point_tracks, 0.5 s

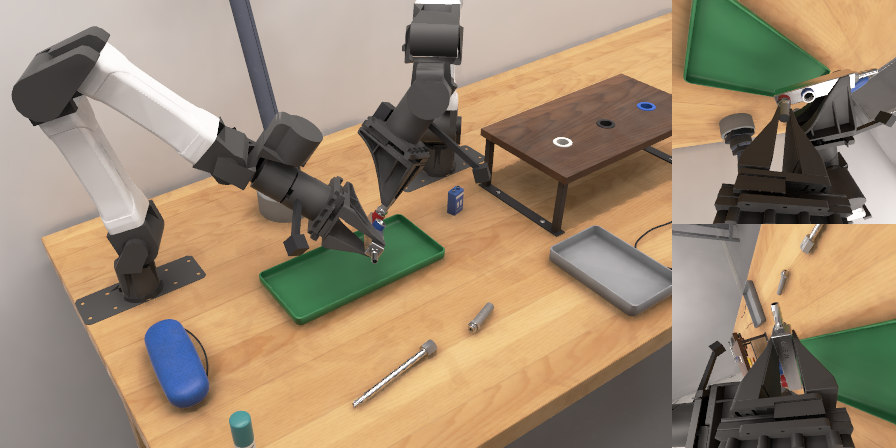R 54 33 1064, 85 48 22, -53 77 36, 22. L 82 -39 1121, -53 76 37, -44 12 -89, 12. Camera 767, -5 -80 -59
0: (301.0, 205.4, 1.038)
1: (380.5, 234.7, 1.056)
2: (364.8, 256.6, 1.071)
10: (434.6, 133.6, 1.077)
11: (385.0, 198.5, 1.107)
12: (392.8, 196.6, 1.135)

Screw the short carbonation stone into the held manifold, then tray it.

0: (301.0, 205.4, 1.037)
1: (378.6, 237.4, 1.058)
2: (366.6, 253.9, 1.070)
10: (434.8, 133.9, 1.078)
11: (383.7, 199.4, 1.102)
12: (395.2, 196.5, 1.143)
